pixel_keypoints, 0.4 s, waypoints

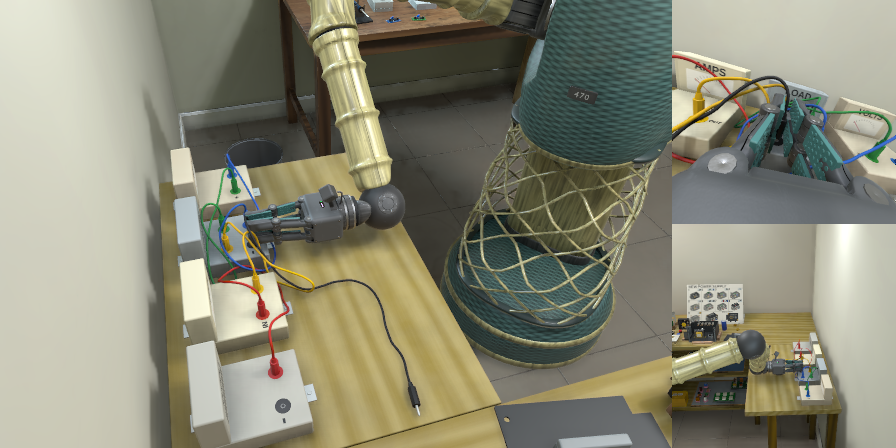R -139 6 902, -97 17 -19, -26 -65 72, 11. Base. Camera 688, 0 -73 -68

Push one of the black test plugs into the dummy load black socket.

R486496510422520519420509510 B500500500
